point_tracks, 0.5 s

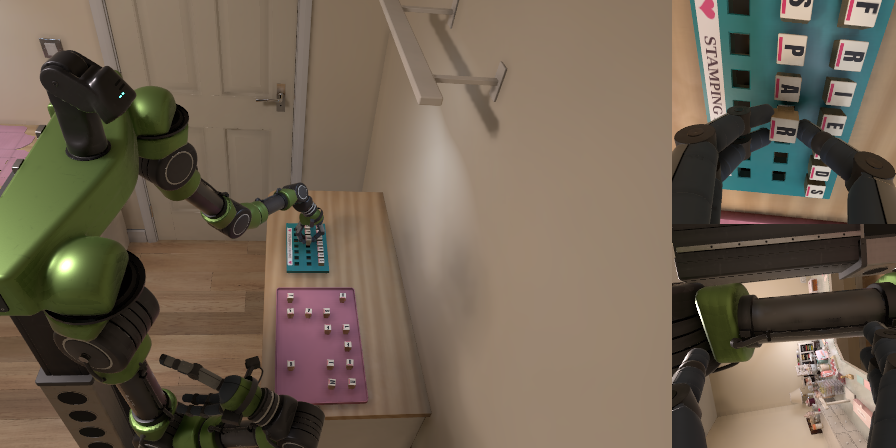R -280 285 867, -97 -14 17, 1 74 67, 126, tips 0 -75 146, 12 74 147, -12 74 147. L -106 57 1888, -13 72 68, 99 4 15, 17, tips 0 17 144, 12 -17 146, -12 -17 147. Base. Camera 1410, 10 -72 -69
0: (240.9, 396.9, 0.846)
1: (167.6, 360.3, 0.818)
2: (186.3, 403.2, 0.916)
3: (0.000, -0.075, 0.146)
4: (0.012, 0.074, 0.147)
5: (-0.012, 0.074, 0.147)
10: (310.7, 215.1, 1.806)
11: (312.4, 237.9, 1.891)
12: (302.9, 237.5, 1.886)
13: (0.000, 0.017, 0.144)
14: (0.012, -0.017, 0.146)
15: (-0.012, -0.017, 0.147)
base: (0.000, 0.000, 0.000)

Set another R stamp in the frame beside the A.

0: (241.0, 396.9, 0.846)
1: (167.7, 360.3, 0.818)
2: (186.4, 403.2, 0.916)
10: (309.8, 217.7, 1.812)
11: (310.2, 240.1, 1.896)
12: (304.5, 240.1, 1.892)
13: (0.000, 0.007, 0.140)
14: (0.012, -0.007, 0.143)
15: (-0.012, -0.006, 0.143)
